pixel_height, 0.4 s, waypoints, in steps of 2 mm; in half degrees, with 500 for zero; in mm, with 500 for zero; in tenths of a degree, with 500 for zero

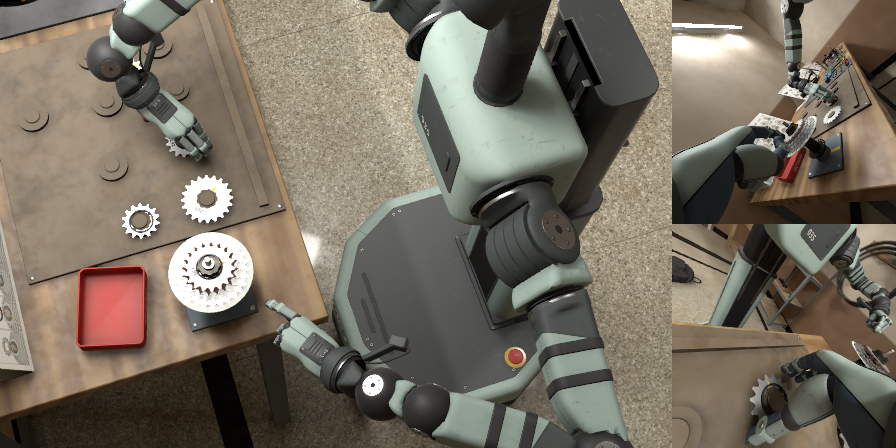R -226 1569 789, 11 99 8, 76 -3 -65, 78, tips 13 -6 105, 18 82 106, 3 86 105, -10 86 102. L -46 1473 413, -38 88 29, 70 48 -53, 0, tips 27 -65 79, 24 -92 102, 4 -34 54, -8 -32 49. Base. Camera 2453, 1 93 37, 100 -1 0

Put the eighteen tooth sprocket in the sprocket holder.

R187138469501551505503t500495499i500507498m500504500r500504500 L289333490t501499500i500501500m500500500r500500501 B500500500
